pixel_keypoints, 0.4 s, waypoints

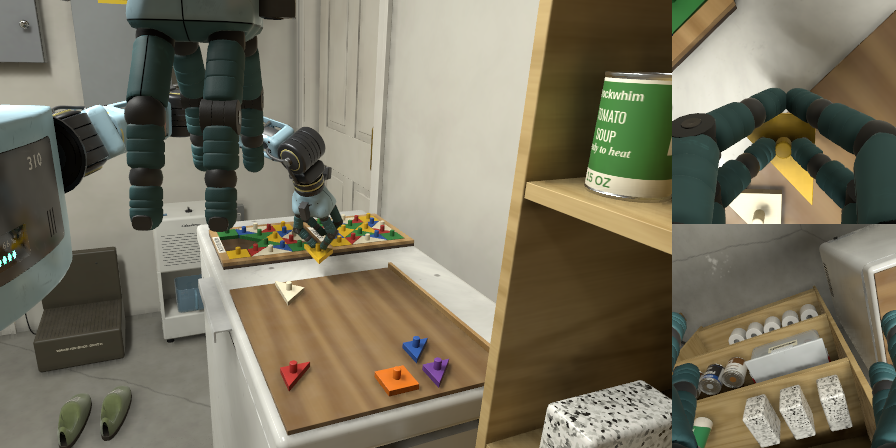R -79 -31 314, -3 95 33, -3 -33 94, 112, tips 19 -66 131, 19 66 131, -19 66 131, -19 -66 131. L -31 28 1064, 14 74 66, 92 14 -36, 0, tips 19 8 130, 19 -6 130, -19 -12 132, -19 12 132. Base. Camera 473, 2 -95 -32

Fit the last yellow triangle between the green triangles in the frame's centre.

R363122501347470501393394501 L433433596448494590440493589t500497501i500503499m500508497r500492497 B500500500
